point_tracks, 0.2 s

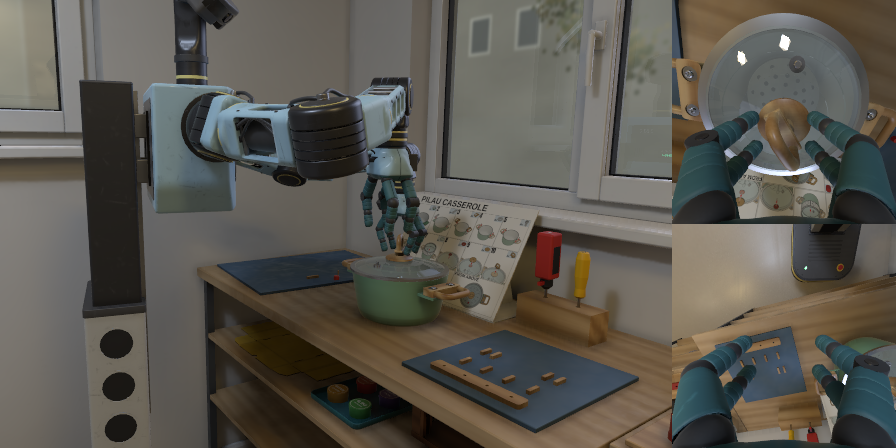R 93 -2 984, -1 99 16, -37 -16 92, 65, tips 19 -41 131, 19 40 131, -19 40 131, -19 -40 131. L 157 56 1345, -2 99 16, -74 -12 66, 49, tips 19 32 131, 19 -34 131, -19 -32 131, -19 32 131. Base. Camera 446, 1 -99 -16
0: (388.9, 154.4, 0.964)
1: (398.1, 225.5, 0.945)
2: (376.5, 218.3, 1.022)
3: (0.019, -0.041, 0.131)
4: (0.019, 0.040, 0.131)
5: (-0.019, 0.040, 0.131)
6: (-0.019, -0.040, 0.131)
10: (400.6, 197.1, 1.325)
11: (387.5, 243.7, 1.367)
12: (410.6, 247.9, 1.322)
13: (0.019, 0.032, 0.131)
14: (0.019, -0.034, 0.131)
15: (-0.019, -0.032, 0.131)
16: (-0.019, 0.032, 0.131)
base: (0.000, 0.000, 0.000)

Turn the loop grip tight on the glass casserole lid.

4: (0.019, 0.041, 0.131)
5: (-0.019, 0.041, 0.131)
10: (400.6, 197.1, 1.325)
11: (388.9, 243.9, 1.365)
12: (409.1, 247.6, 1.325)
13: (0.019, 0.027, 0.131)
14: (0.019, -0.029, 0.131)
15: (-0.019, -0.027, 0.131)
16: (-0.019, 0.027, 0.131)
